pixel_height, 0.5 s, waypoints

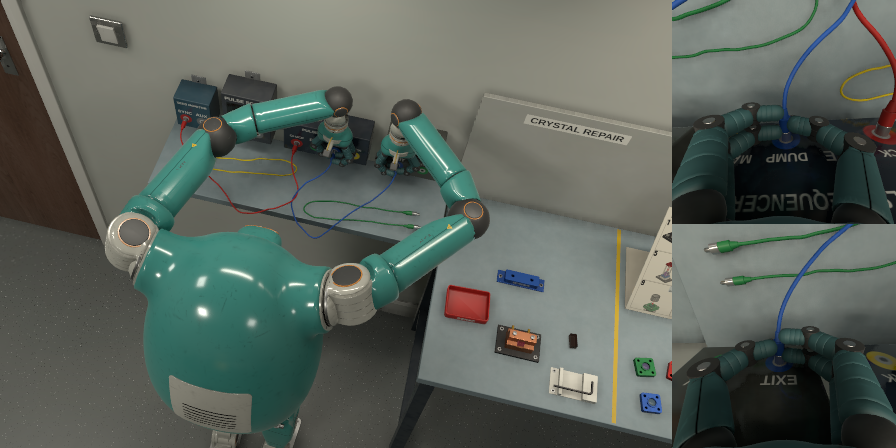R 243 1559 1134, -1 100 0, -98 -1 19, 2, tips 0 -15 130, 12 3 132, -12 5 133. L 83 1561 1171, 1 100 2, -94 0 33, 3, tips 0 11 129, 12 -8 130, -12 -9 131. Base. Camera 1650, 5 85 53, 100 -6 0

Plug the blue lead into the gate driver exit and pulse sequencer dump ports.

R393170090499500500498t500526480i500479483m500477482 L332157087500500500497t500477481i500520487m500521486 B501500500
